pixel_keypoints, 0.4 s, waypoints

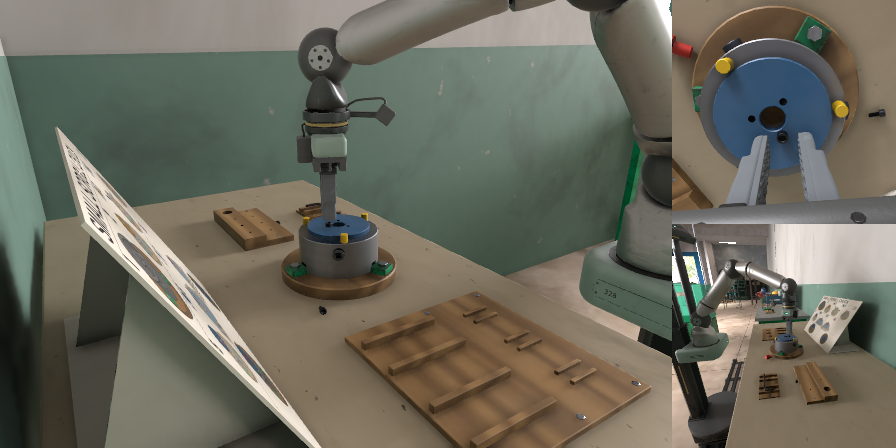R -12 -24 737, 1 94 35, 9 35 -93, 22. Camera 348, -2 -94 -35

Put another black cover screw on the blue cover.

R489344470482458467500467481
